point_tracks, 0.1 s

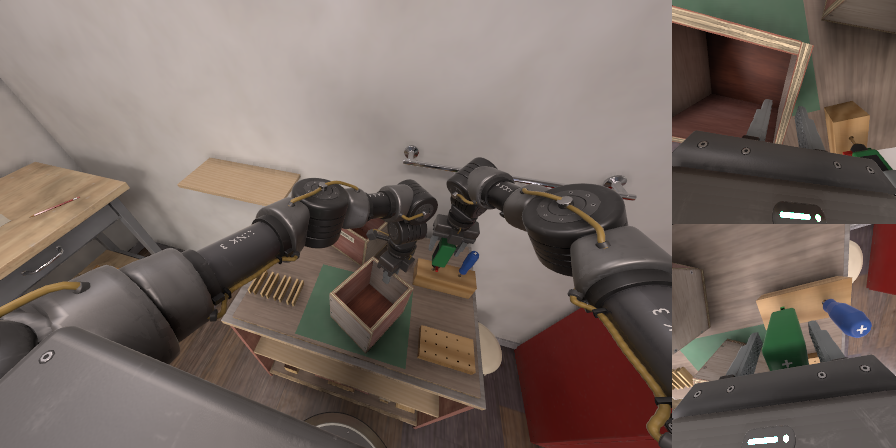R 336 78 767, 0 67 74, 96 22 -19, 66. L 167 156 750, -3 70 71, 73 -47 50, 34. Base. Camera 806, 0 -69 -73
0: (457.4, 222.0, 0.678)
1: (428.8, 244.9, 0.775)
2: (457.6, 251.4, 0.758)
10: (398.1, 249.6, 0.665)
11: (395.1, 269.3, 0.764)
12: (384.2, 279.5, 0.737)
base: (0.000, 0.000, 0.000)

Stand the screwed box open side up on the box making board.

0: (464.3, 210.0, 0.640)
1: (433.5, 236.0, 0.736)
2: (463.9, 242.6, 0.720)
10: (397.0, 240.5, 0.633)
11: (394.2, 262.3, 0.732)
12: (382.6, 272.8, 0.704)
